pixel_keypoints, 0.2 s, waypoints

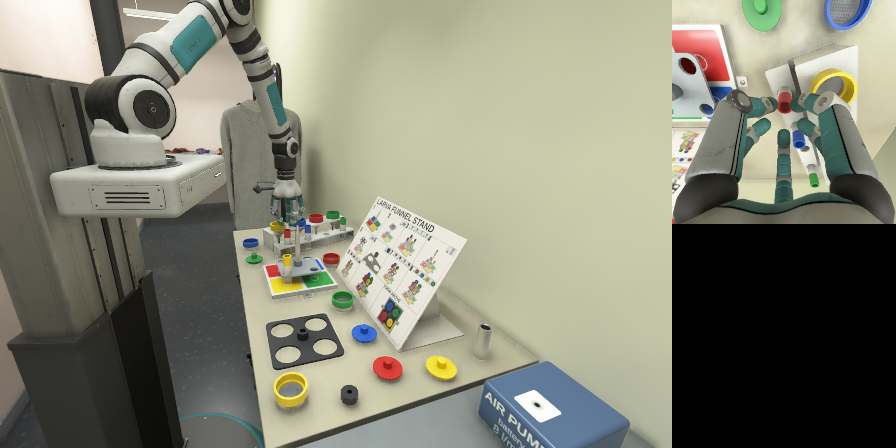R -173 -13 1098, -2 95 32, 56 -25 79, 35, tips 0 -26 147, 24 -8 146, 15 21 147, -15 21 146, -25 -8 147. Base. Camera 473, 2 -95 -32

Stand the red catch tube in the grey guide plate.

R450447501444499498457492505t500501500i500500500m499499500r501500500l500500500 B500500500
